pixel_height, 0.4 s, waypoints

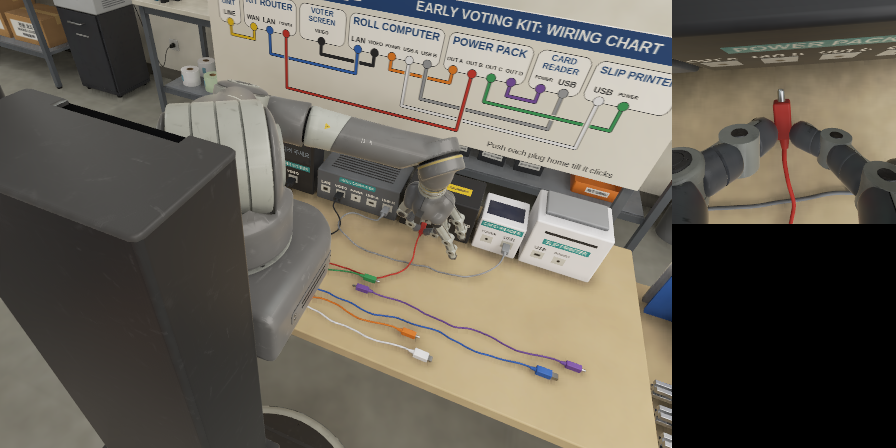R 263 714 809, 11 94 32, 87 6 -49, 8, tips 0 -17 175, 30 94 176, 0 14 177, -30 95 176. Base. Camera 775, 4 66 75, 100 -6 0

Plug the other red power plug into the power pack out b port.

R422225055476499510492t500510496i500501500m500485494r500500500 B500500500
